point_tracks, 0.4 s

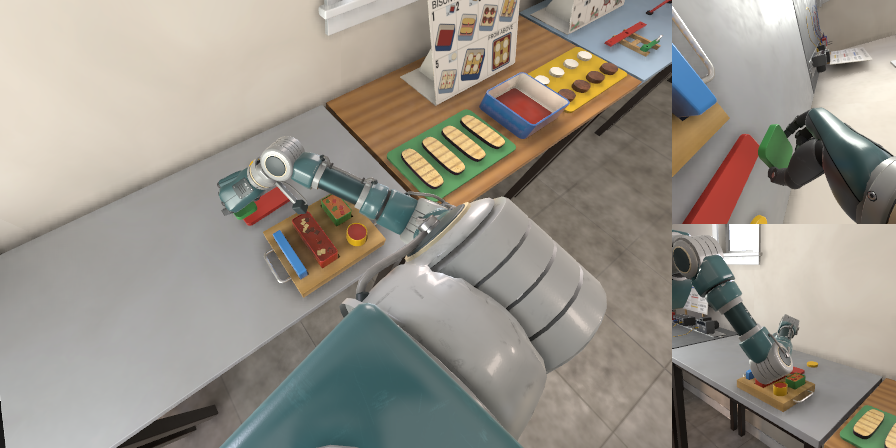R -243 -55 716, -33 3 94, -78 55 -29, 35, tips 15 13 124, 15 81 125, 6 45 62, -11 43 56, -22 42 51. Base. Camera 687, 0 -47 -88
0: (240.1, 195.6, 0.603)
1: (248.6, 195.6, 0.724)
2: (229.7, 207.0, 0.708)
3: (0.015, 0.013, 0.124)
4: (0.015, 0.081, 0.125)
5: (0.006, 0.045, 0.062)
6: (-0.011, 0.043, 0.056)
7: (-0.022, 0.042, 0.051)
base: (0.000, 0.000, 0.000)

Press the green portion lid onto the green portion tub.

0: (281.8, 192.0, 0.588)
1: (281.9, 194.0, 0.707)
2: (268.4, 201.9, 0.696)
3: (0.016, 0.035, 0.121)
4: (0.017, 0.060, 0.122)
